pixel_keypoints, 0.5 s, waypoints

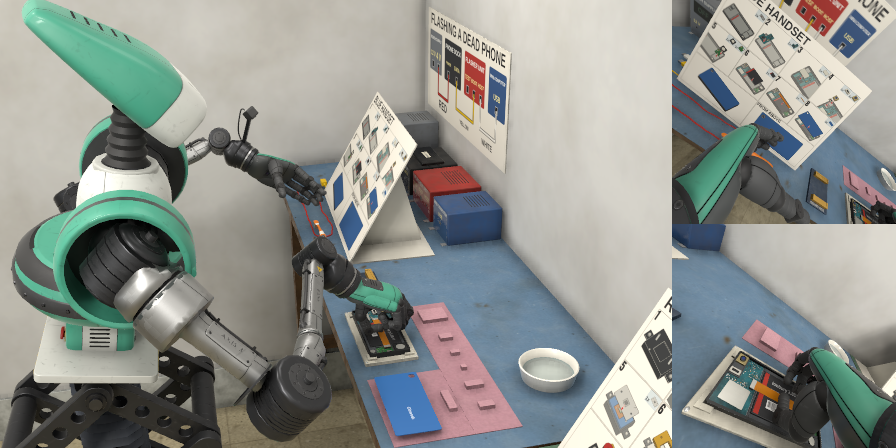R 97 203 1546, 17 88 44, 98 -21 3, 4, tips 17 34 104, 18 63 108, 6 43 74, -10 40 66, -22 40 59. L -76 -68 1838, 54 67 -51, -70 3 -71, 96, tips 15 12 123, 21 -106 124, 4 -106 125, -13 -107 122, -28 -104 102. Base. Camera 842, -4 -91 -42

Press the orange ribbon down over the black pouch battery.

R545577499546662499563657499t501493506i500500500m500500500r500500500l500500500 L439402500447453500485453500t500500500i500500500m500500500 B500500500
